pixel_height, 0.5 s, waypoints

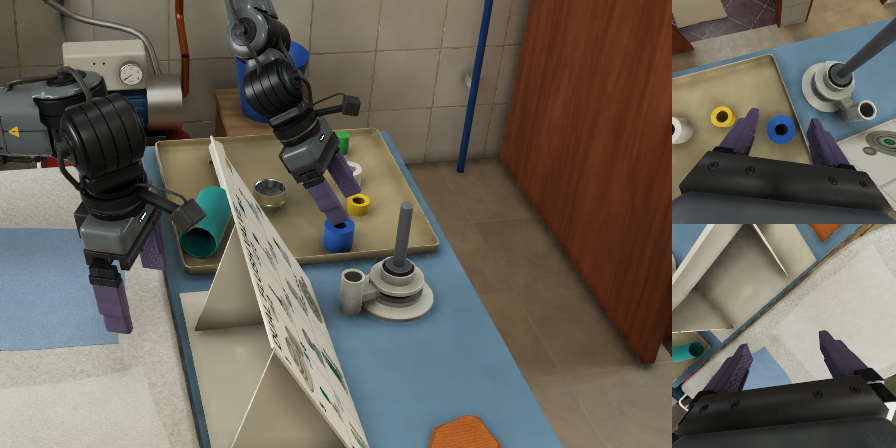R -158 789 969, 13 99 7, -24 10 -97, 94. L 87 943 1398, 56 82 -14, -25 0 -97, 69. Base. Camera 1030, 5 58 82, 100 -8 0

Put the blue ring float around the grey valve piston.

R135289240 L340225042500500500460 B500500500
